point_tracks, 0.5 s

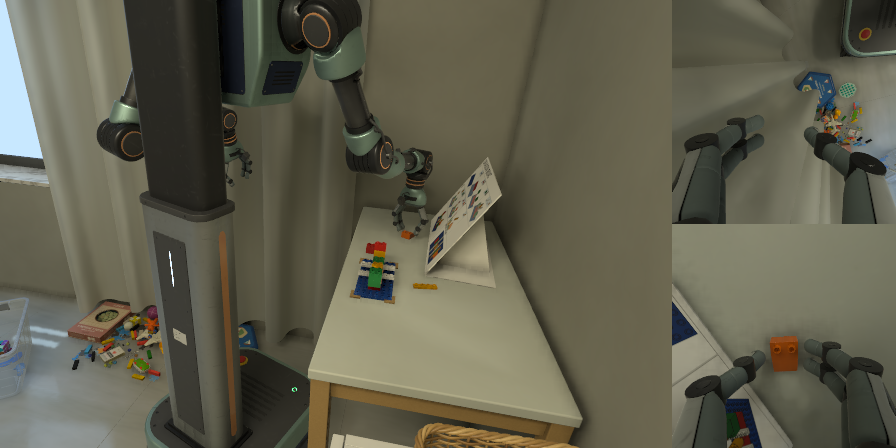R 245 15 1345, -6 92 40, -78 -29 56, 41, tips 0 -29 146, 12 30 147, -12 29 147. L -345 -162 1409, 5 73 69, -61 56 -56, 43, tips 0 31 145, 12 -30 147, -12 -30 147. Base. Camera 569, 6 -92 -40
0: (412.5, 193.8, 1.297)
1: (415.8, 230.2, 1.327)
2: (399.8, 224.8, 1.362)
3: (0.000, -0.029, 0.146)
4: (0.012, 0.030, 0.147)
5: (-0.012, 0.029, 0.147)
10: (229.5, 148.2, 1.327)
11: (230.4, 181.8, 1.392)
12: (243.8, 172.8, 1.427)
13: (0.000, 0.031, 0.145)
14: (0.012, -0.030, 0.147)
15: (-0.012, -0.030, 0.147)
base: (0.000, 0.000, 0.000)

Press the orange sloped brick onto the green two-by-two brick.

0: (412.0, 197.4, 1.302)
1: (411.6, 232.3, 1.340)
2: (403.0, 229.3, 1.359)
3: (0.000, -0.018, 0.146)
4: (0.012, 0.020, 0.147)
5: (-0.012, 0.018, 0.147)
14: (0.012, -0.029, 0.146)
15: (-0.012, -0.030, 0.146)
